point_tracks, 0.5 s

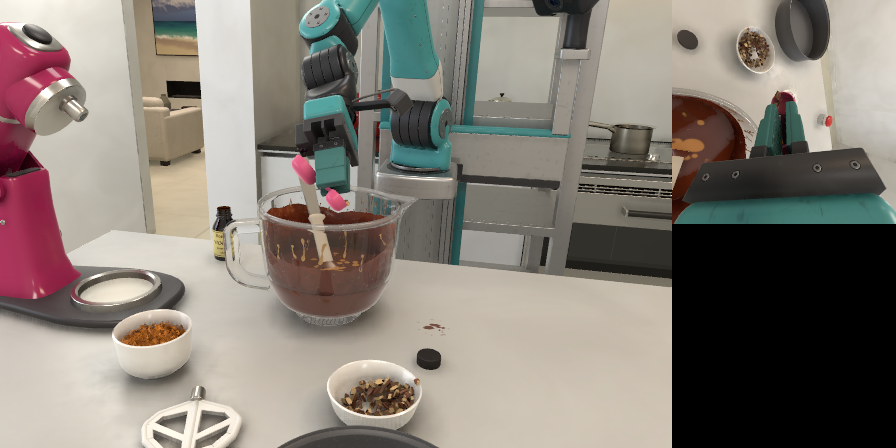R -4 -55 684, 3 88 -48, -25 -46 -85, 9. Camera 418, 1 -95 -32
0: (330.1, 108.3, 0.741)
1: (335.1, 186.1, 0.696)
2: (329.2, 174.3, 0.671)

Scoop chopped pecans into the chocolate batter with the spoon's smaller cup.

0: (350.5, 130.1, 0.659)
1: (341.8, 226.1, 0.652)
2: (336.7, 223.3, 0.633)
